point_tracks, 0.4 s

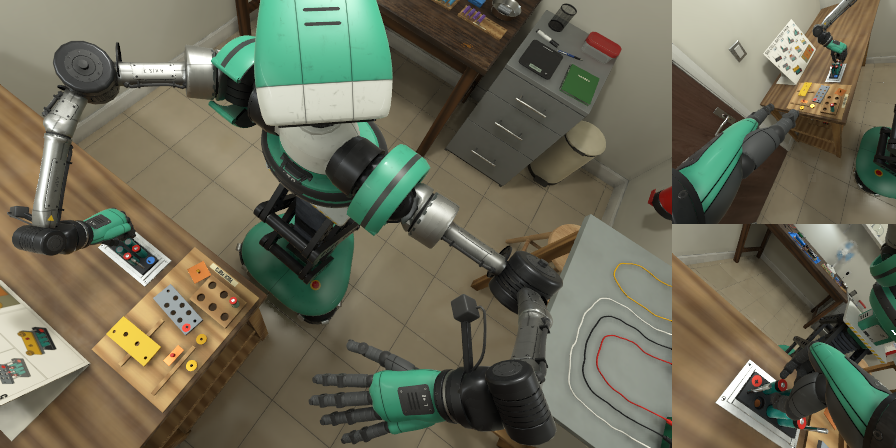R -540 29 865, -14 43 89, 51 -74 44, 13, tips 15 27 124, 15 66 126, 7 44 66, -10 42 59, -22 40 54. L 71 234 543, -10 21 97, 97 -19 14, 49, tips 69 -87 87, 34 -146 93, 6 -157 98, -23 -147 95, -49 -123 82. Base. Camera 1798, 14 -39 -91
0: (97.2, 212.8, 0.758)
1: (114.9, 239.8, 0.858)
2: (125.2, 229.7, 0.872)
3: (0.015, 0.027, 0.124)
4: (0.015, 0.066, 0.126)
5: (0.007, 0.044, 0.066)
6: (-0.010, 0.042, 0.059)
7: (-0.022, 0.040, 0.054)
10: (401.8, 391.3, 0.426)
11: (400.5, 365.9, 0.548)
12: (358.9, 376.8, 0.538)
13: (0.069, -0.087, 0.087)
14: (0.034, -0.146, 0.093)
15: (0.006, -0.157, 0.098)
16: (-0.023, -0.147, 0.095)
17: (-0.049, -0.123, 0.082)
base: (0.000, 0.000, 0.000)

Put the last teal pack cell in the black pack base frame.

0: (90.6, 206.5, 0.724)
1: (109.8, 235.3, 0.824)
2: (120.6, 225.0, 0.838)
3: (0.015, 0.027, 0.125)
5: (0.006, 0.043, 0.072)
6: (-0.010, 0.041, 0.064)
7: (-0.022, 0.040, 0.057)
10: (401.9, 391.3, 0.426)
11: (400.7, 365.8, 0.548)
12: (358.8, 376.8, 0.538)
13: (0.069, -0.088, 0.087)
15: (0.005, -0.157, 0.098)
16: (-0.023, -0.148, 0.093)
17: (-0.048, -0.124, 0.083)
